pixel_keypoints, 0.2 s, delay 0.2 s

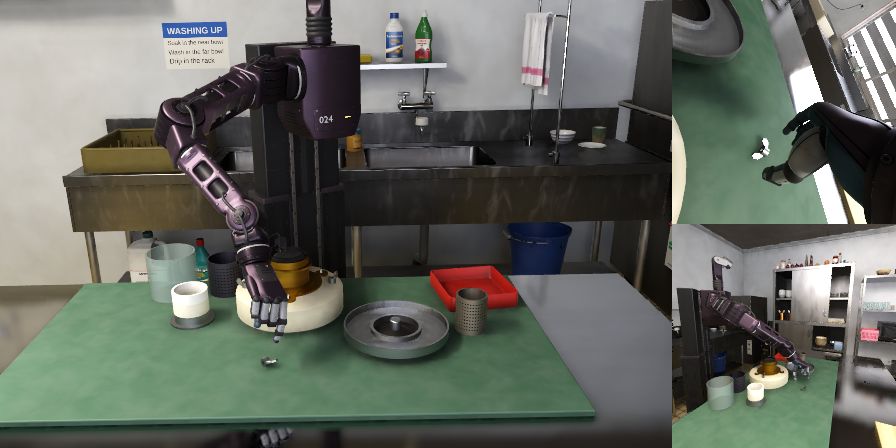R -122 187 1094, -15 97 20, 59 25 -76, 35, tips 12 6 104, 12 72 105, 5 37 62, -9 34 56, -18 33 50. Base. Camera 601, -2 -95 -32

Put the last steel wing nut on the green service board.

R441569499424656497438673500t500500500i500500500m500500499r500500500l500500500 B500500500
